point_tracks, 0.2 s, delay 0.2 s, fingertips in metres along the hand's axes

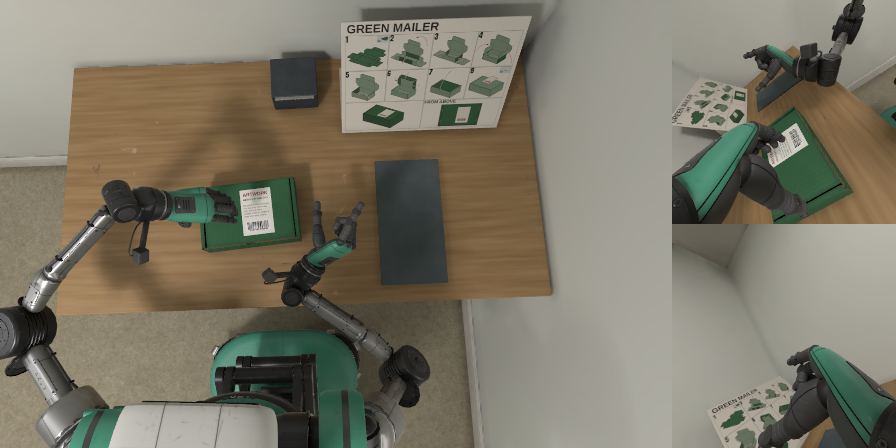R 4 -38 944, 15 -98 12, 79 4 -62, 72, tips 15 -12 123, 15 106 124, 6 43 74, -10 40 66, -21 39 59. L -285 -7 988, 1 17 99, -99 13 -1, 88, tips 15 4 125, 21 -100 126, 4 -98 126, -12 -97 122, -27 -96 107. Base. Camera 1928, 0 -18 -98
0: (328.7, 260.7, 0.930)
1: (320.7, 205.1, 0.972)
2: (354.2, 205.9, 0.916)
3 thumb: (0.015, -0.012, 0.123)
4 index: (0.015, 0.106, 0.124)
5 middle: (0.006, 0.043, 0.074)
6 ring: (-0.010, 0.040, 0.066)
7 little: (-0.021, 0.039, 0.059)
10: (191.2, 209.3, 0.870)
11: (184.9, 223.1, 0.987)
12: (232.7, 217.0, 0.989)
13 thumb: (0.015, 0.004, 0.125)
14 index: (0.021, -0.100, 0.126)
15 middle: (0.004, -0.098, 0.126)
16 ring: (-0.012, -0.097, 0.122)
17 little: (-0.027, -0.096, 0.107)
base: (0.000, 0.000, 0.000)

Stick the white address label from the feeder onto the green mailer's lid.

0: (328.6, 260.7, 0.930)
1: (320.6, 205.1, 0.972)
2: (354.2, 206.0, 0.916)
4 index: (0.015, 0.105, 0.124)
10: (154.3, 204.3, 0.847)
11: (150.3, 219.5, 0.964)
12: (202.8, 212.9, 0.967)
13 thumb: (0.015, 0.012, 0.123)
14 index: (0.021, -0.106, 0.124)
15 middle: (0.004, -0.107, 0.125)
16 ring: (-0.012, -0.106, 0.121)
17 little: (-0.028, -0.105, 0.102)
